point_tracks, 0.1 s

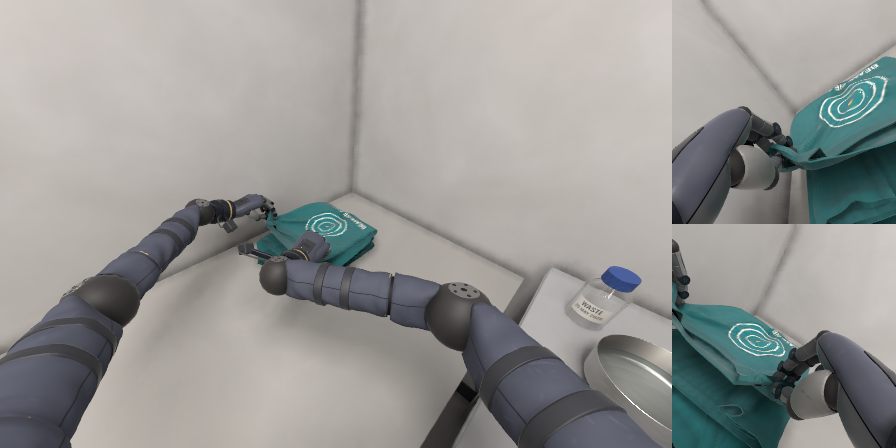R -73 81 687, 2 39 92, 44 -83 34, 0, tips 17 44 122, 22 59 126, 5 56 125, -13 51 121, -28 53 110. L -221 -18 825, 36 46 81, -58 79 -19, 0, tips 14 -57 117, 25 -58 126, 2 -59 125, -12 -53 122, -27 -55 110. Base. Head 8 36. Camera 1406, 0 -81 -59
0: (303.1, 237.6, 0.576)
1: (307.2, 255.1, 0.684)
2: (310.6, 248.8, 0.690)
3: (0.017, 0.044, 0.122)
4: (0.022, 0.059, 0.126)
5: (0.005, 0.056, 0.125)
6: (-0.013, 0.051, 0.121)
7: (-0.028, 0.053, 0.110)
10: (245.7, 198.3, 0.728)
11: (267.2, 220.0, 0.823)
12: (271.0, 215.3, 0.827)
13: (0.014, -0.057, 0.117)
14: (0.025, -0.058, 0.126)
15: (0.002, -0.059, 0.125)
16: (-0.012, -0.053, 0.122)
17: (-0.027, -0.055, 0.110)
base: (0.000, 0.000, 0.000)
head: (0.140, 0.628)

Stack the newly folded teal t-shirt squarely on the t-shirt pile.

0: (302.5, 238.5, 0.576)
1: (306.8, 255.9, 0.683)
2: (310.2, 249.6, 0.690)
3: (0.021, 0.078, 0.101)
4: (0.020, 0.033, 0.114)
5: (0.005, 0.044, 0.119)
6: (-0.013, 0.050, 0.121)
10: (244.8, 199.0, 0.727)
11: (266.5, 220.6, 0.822)
12: (270.3, 215.9, 0.826)
13: (0.020, -0.077, 0.103)
14: (0.020, -0.035, 0.115)
15: (0.005, -0.046, 0.120)
17: (-0.028, -0.055, 0.110)
head: (0.138, 0.628)
